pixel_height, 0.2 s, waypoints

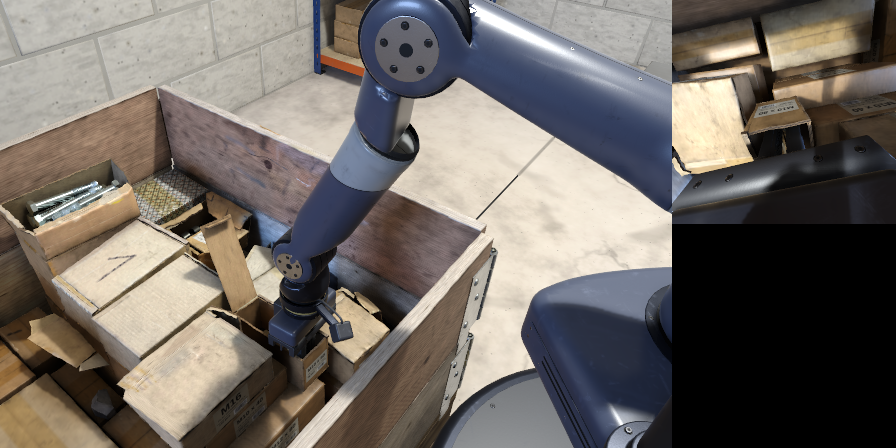R -45 703 522, -4 100 -4, -54 -6 -84, 9. Camera 884, 1 63 77, 100 -1 0

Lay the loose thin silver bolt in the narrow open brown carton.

R302366158500500500491
